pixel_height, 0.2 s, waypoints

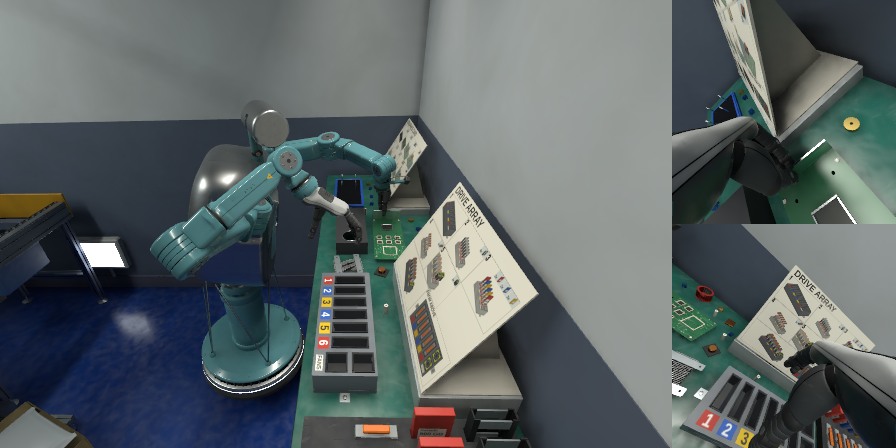R -17 460 704, 0 100 0, 98 0 -19, 96, tips 15 -12 123, 21 106 124, 4 106 125. L 173 655 1174, -1 97 -23, -3 -23 -97, 0, tips 15 -36 124, 21 -48 124, 5 -50 123. Base. Camera 701, -1 52 86, 100 3 0

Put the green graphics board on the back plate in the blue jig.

R333235241t500500500i500500500 L383208059493500500500t503477490i498519489m500506496
